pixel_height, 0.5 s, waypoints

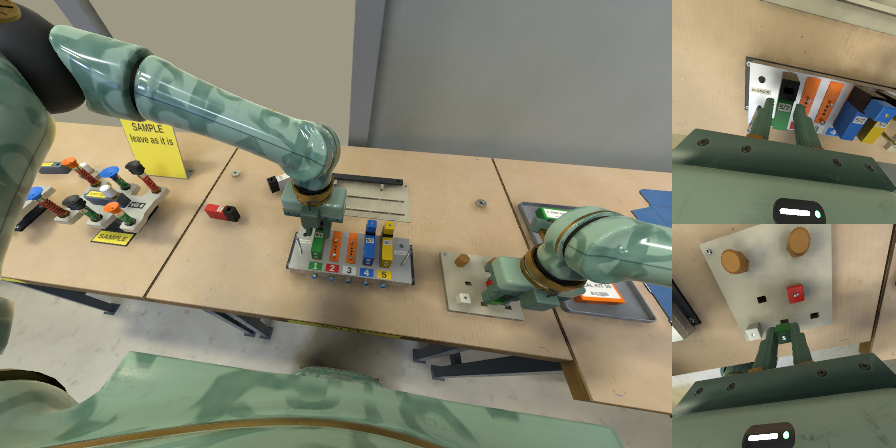R 312 441 136, 0 100 0, 99 0 -14, 19. L -39 410 270, 0 100 0, 99 0 -17, 28. Base. Camera 497, 0 82 58, 100 0 0

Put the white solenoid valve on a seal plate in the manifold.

R474268123500500500481 L306205116500596500510 B500500500
